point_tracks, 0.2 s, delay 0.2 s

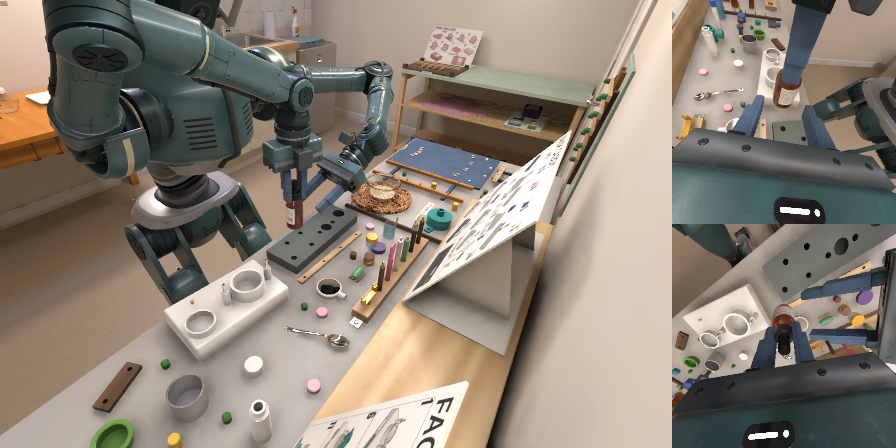R -88 -63 732, -5 81 58, 80 -32 52, 22. L -53 -52 777, -68 70 -21, -65 -44 61, 54. Base. Camera 605, 4 -81 -59
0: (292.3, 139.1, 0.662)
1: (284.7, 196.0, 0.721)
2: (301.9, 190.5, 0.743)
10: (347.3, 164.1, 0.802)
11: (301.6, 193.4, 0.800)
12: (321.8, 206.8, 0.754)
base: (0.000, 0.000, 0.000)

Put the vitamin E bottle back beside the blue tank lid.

0: (292.2, 136.9, 0.659)
1: (289.1, 192.8, 0.724)
2: (297.5, 190.1, 0.734)
10: (351.4, 159.8, 0.804)
11: (305.9, 189.2, 0.803)
12: (326.2, 202.2, 0.757)
